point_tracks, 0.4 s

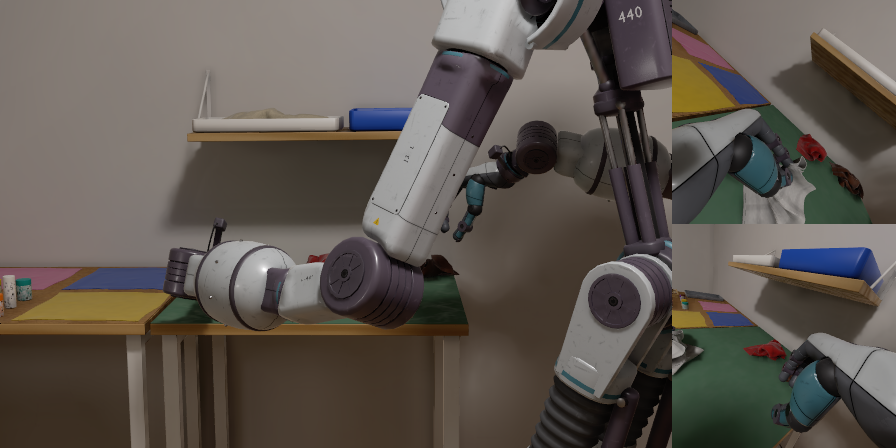R 239 7 2046, -37 92 15, -51 -34 79, 40, tips 21 28 153, 30 88 155, 6 88 154. L -152 102 1940, 77 22 60, 59 11 -80, 0, tips 21 -45 153, 30 -65 155, 6 -60 154. Base. Camera 1202, -1 -99 -14
0: (471.6, 173.4, 2.028)
1: (457.9, 231.3, 2.023)
2: (440.5, 221.4, 2.070)
3: (0.021, 0.028, 0.153)
4: (0.030, 0.088, 0.155)
5: (0.006, 0.088, 0.154)
10: (207.6, 262.7, 1.868)
11: (261.4, 275.0, 1.932)
12: (256.1, 273.5, 1.948)
13: (0.021, -0.045, 0.153)
14: (0.030, -0.065, 0.155)
15: (0.006, -0.060, 0.154)
base: (0.000, 0.000, 0.000)

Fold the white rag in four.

0: (471.6, 173.4, 2.027)
1: (457.7, 231.2, 2.023)
2: (440.5, 221.3, 2.070)
3: (0.021, 0.027, 0.153)
10: (207.7, 262.6, 1.867)
11: (261.5, 274.9, 1.932)
12: (256.1, 273.4, 1.948)
13: (0.023, -0.062, 0.147)
14: (0.029, -0.054, 0.150)
15: (0.007, -0.055, 0.152)
